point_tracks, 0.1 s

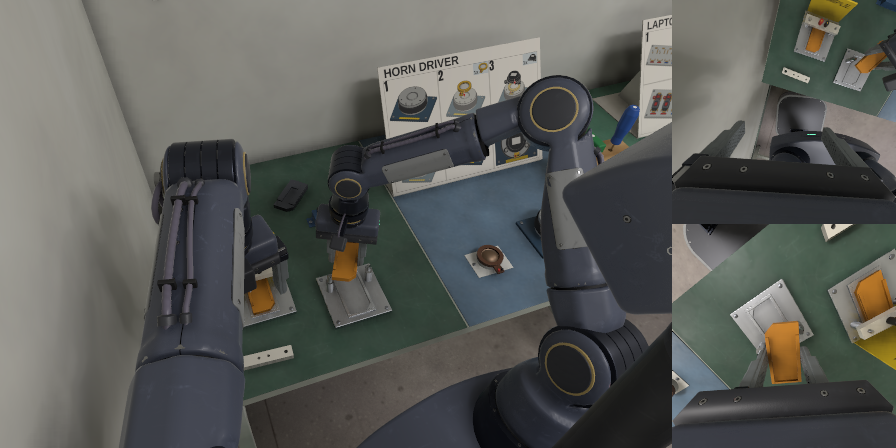R 20 63 1006, -1 66 75, -99 -10 7, 45. L -126 101 664, -1 66 75, 86 -38 35, 110. Camera 1693, 1 -66 -75
0: (347.2, 214.2, 0.916)
1: (362.0, 257.4, 1.004)
2: (328.8, 253.7, 1.009)
10: (222.6, 243.0, 0.574)
11: (282.0, 280.8, 0.687)
12: (188.5, 324.6, 0.642)

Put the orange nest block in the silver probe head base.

0: (353.2, 229.0, 0.917)
1: (364.7, 267.1, 1.011)
2: (336.8, 271.1, 1.003)
10: (222.6, 242.8, 0.574)
11: (282.0, 280.7, 0.687)
12: (188.4, 324.5, 0.642)
